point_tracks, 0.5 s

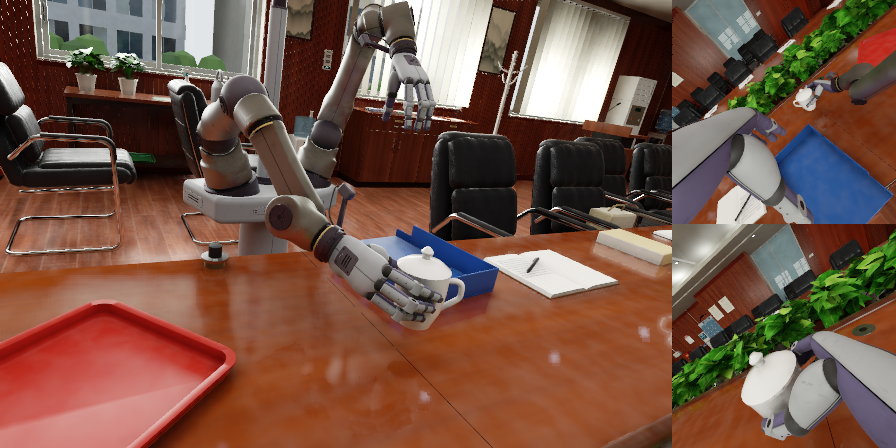R 137 104 707, 86 41 30, 17 34 -93, 72, tips 16 6 137, 26 94 138, 6 94 138, -15 91 134. L 145 -238 1000, -14 94 33, -37 -35 86, 106, tips 17 12 136, 28 -115 137, 6 -116 138, -18 -116 134. Camera 421, 14 -94 -33
0: (357.2, 258.4, 0.671)
1: (410.3, 274.4, 0.750)
2: (429.9, 301.3, 0.665)
3: (0.016, 0.006, 0.137)
4: (0.026, 0.094, 0.138)
5: (0.006, 0.094, 0.138)
6: (-0.015, 0.091, 0.134)
10: (408.3, 64.0, 0.961)
11: (385.3, 115.3, 1.054)
12: (412.4, 123.5, 0.946)
13: (0.017, 0.012, 0.136)
14: (0.028, -0.115, 0.137)
15: (0.006, -0.116, 0.138)
16: (-0.018, -0.116, 0.134)

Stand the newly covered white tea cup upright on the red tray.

0: (279.4, 257.3, 0.633)
1: (349.0, 280.6, 0.693)
2: (352.7, 305.2, 0.620)
3: (0.018, 0.034, 0.134)
4: (0.026, 0.077, 0.136)
5: (0.005, 0.086, 0.136)
6: (-0.016, 0.087, 0.134)
10: (408.2, 64.0, 0.961)
11: (385.3, 115.2, 1.054)
12: (412.4, 123.4, 0.946)
